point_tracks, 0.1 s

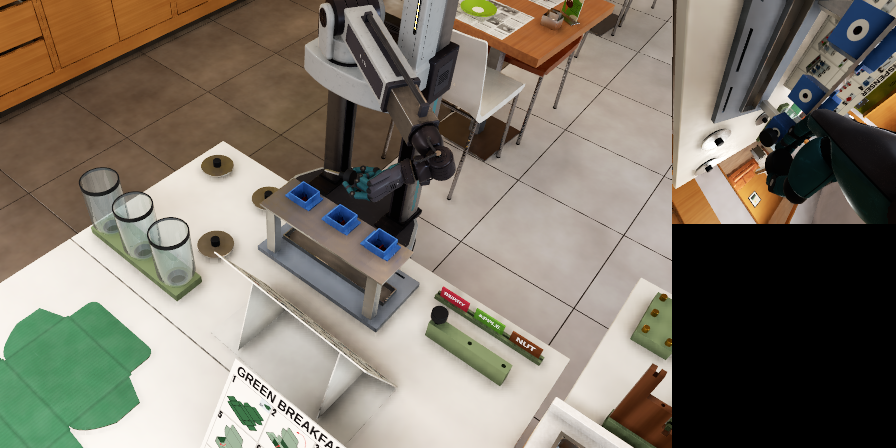R 42 -114 1602, -82 -32 47, -49 82 -31, 32, tips 15 21 122, 24 66 123, 7 69 123, -8 28 64, -17 31 56. Base. Camera 2067, 6 -68 -73
0: (391.9, 192.3, 1.545)
1: (356.3, 170.7, 1.610)
2: (346.6, 186.7, 1.594)
3: (0.015, 0.021, 0.122)
4: (0.024, 0.066, 0.123)
5: (0.007, 0.069, 0.123)
6: (-0.008, 0.028, 0.064)
7: (-0.017, 0.031, 0.056)
base: (0.000, 0.000, 0.000)

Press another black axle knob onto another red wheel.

0: (395.4, 194.4, 1.559)
1: (356.5, 174.0, 1.609)
2: (350.4, 186.0, 1.600)
3: (0.016, 0.032, 0.120)
4: (0.023, 0.060, 0.122)
5: (0.007, 0.063, 0.122)
6: (-0.008, 0.029, 0.063)
7: (-0.017, 0.031, 0.057)
